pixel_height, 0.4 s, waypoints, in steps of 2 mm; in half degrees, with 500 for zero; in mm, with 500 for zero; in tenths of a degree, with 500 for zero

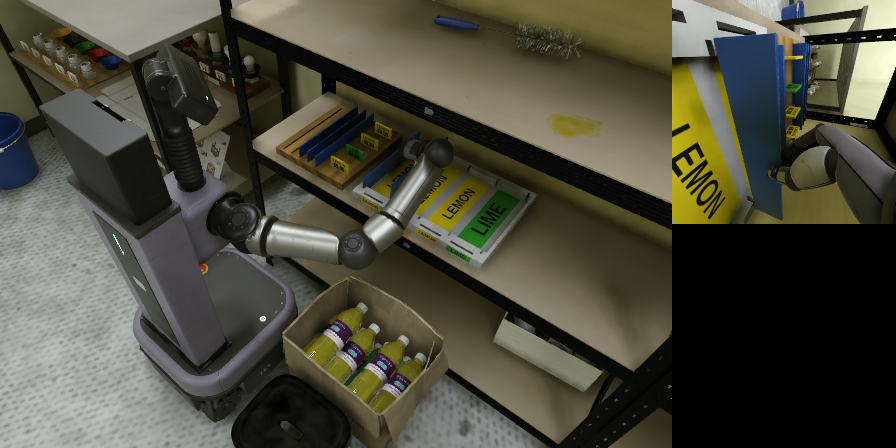R 228 840 1000, 41 76 49, -76 -1 65, 1, tips 13 32 105, 19 45 106, 3 46 106, -11 38 102. Base. Camera 1521, 0 74 67, 100 0 0

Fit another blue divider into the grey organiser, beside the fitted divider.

R419161338501498503499t501510497i499493497m500497499r500500500 B500500500
